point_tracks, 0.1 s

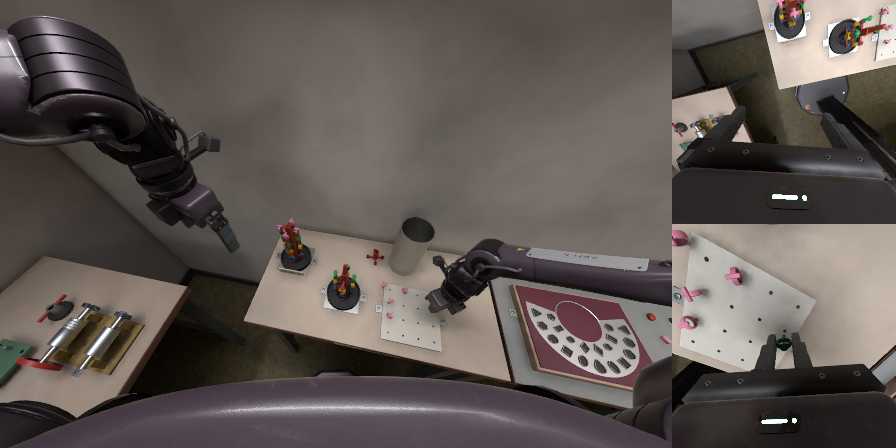R 312 258 695, 0 62 79, 94 -27 21, 21. L -246 17 437, 0 62 78, 87 38 -30, 110. Base. Camera 757, 0 -62 -78
0: (451.3, 291.5, 0.600)
1: (429.9, 308.5, 0.690)
2: (441.1, 303.8, 0.699)
10: (174.4, 185.0, 0.343)
11: (233.3, 245.3, 0.417)
12: (186.2, 219.0, 0.456)
base: (0.000, 0.000, 0.000)

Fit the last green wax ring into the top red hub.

0: (451.8, 287.6, 0.576)
1: (430.3, 306.9, 0.664)
2: (440.3, 300.2, 0.677)
10: (174.5, 185.0, 0.343)
11: (233.4, 245.3, 0.417)
12: (186.2, 219.0, 0.456)
